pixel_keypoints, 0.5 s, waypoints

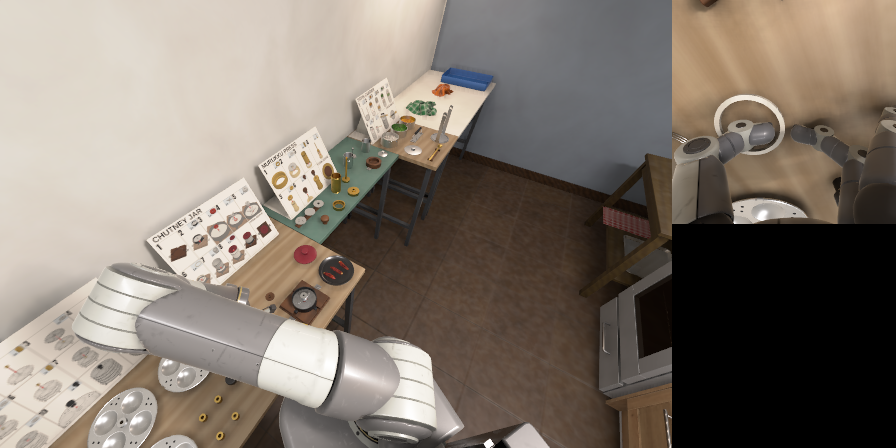R -284 400 952, 0 68 74, 47 65 -60, 18, tips 0 -23 157, 30 122 160, 0 18 159, -30 124 157. Base. Camera 976, 0 -67 -74

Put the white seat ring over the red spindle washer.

R410648500418665495419673504t500507500i500502498m500492501r500501499 B500500500
